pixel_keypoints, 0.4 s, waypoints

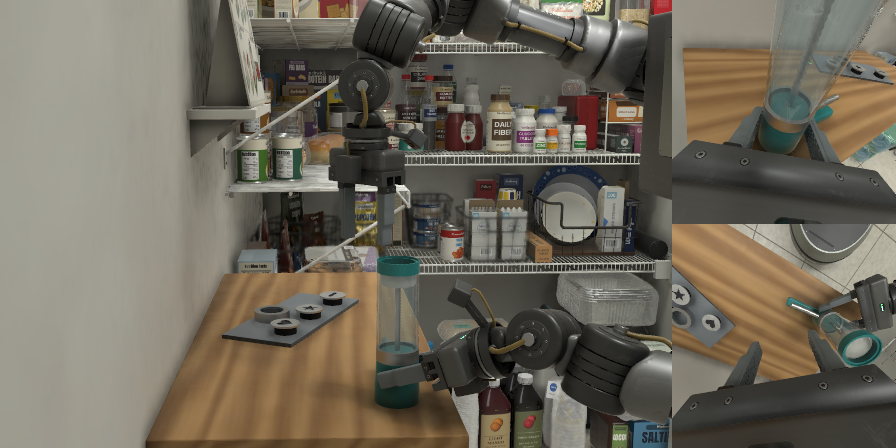R 43 13 1146, 0 99 17, 66 12 -74, 65. L 85 197 1064, -78 29 56, 54 -14 83, 58. Camera 415, 0 -99 -17

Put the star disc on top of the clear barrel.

R496425619480529615513541621 L642692499575706495550729503
